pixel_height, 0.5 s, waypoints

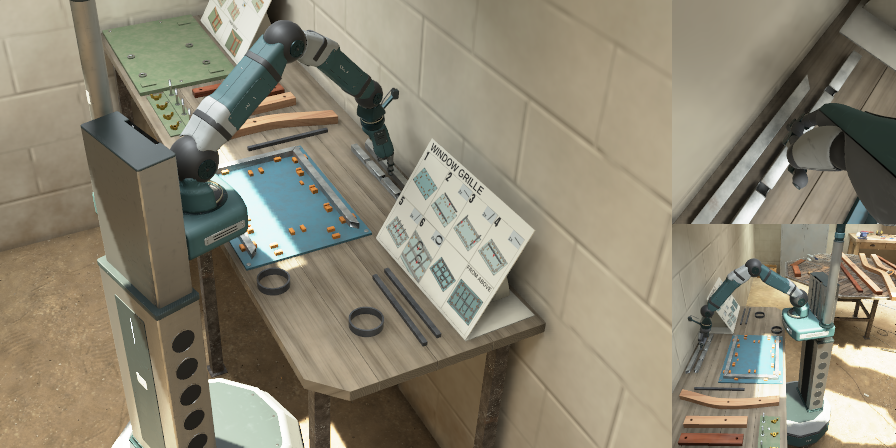R 123 1370 2163, -10 74 67, 38 65 -66, 0, tips 27 83 88, 22 113 121, 5 27 86. Base. Camera 1431, 0 60 80, 100 0 0

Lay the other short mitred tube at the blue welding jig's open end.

R378155048500500500500t500500498i500500500m500502492
